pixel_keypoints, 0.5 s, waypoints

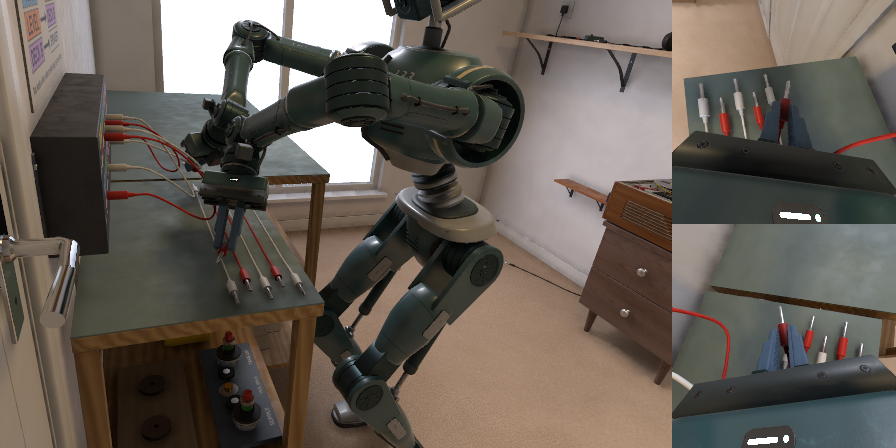R -343 -141 1156, -59 40 70, 68 -23 70, 12. L -187 31 813, -10 93 -36, -99 -12 -2, 12. Base. Camera 448, 11 -91 -41

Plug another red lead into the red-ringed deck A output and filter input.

R418324460380377430384375428 L450364491412446511422453502 B501500500
